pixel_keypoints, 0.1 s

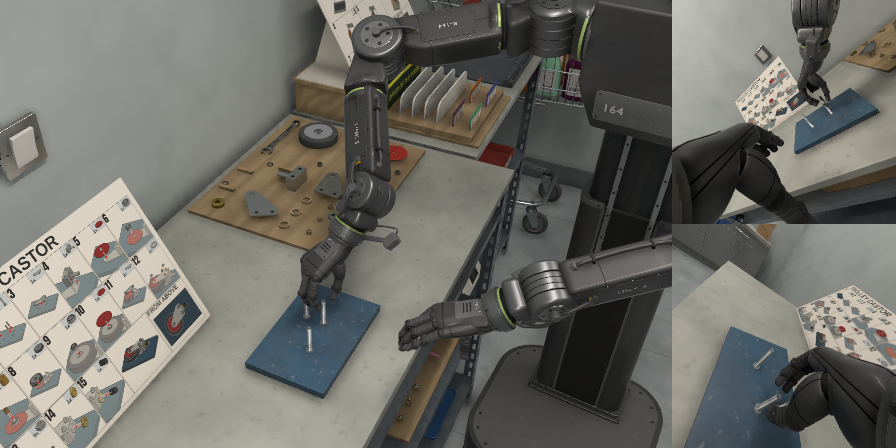R -21 131 1249, -2 82 58, -82 31 -47, 24, tips 12 21 105, 20 58 105, 6 58 106, -8 34 55, -18 33 50. L 152 187 1102, -29 74 61, 95 30 9, 81, tips 13 10 103, 18 -89 104, 3 -90 105, -11 -90 102, -24 -88 86. Base. Camera 938, 0 -79 -61

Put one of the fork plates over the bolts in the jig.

R489494504498571503478583504t500499500i500500501m500500500r500500499l500500500 L627600500 B500500500
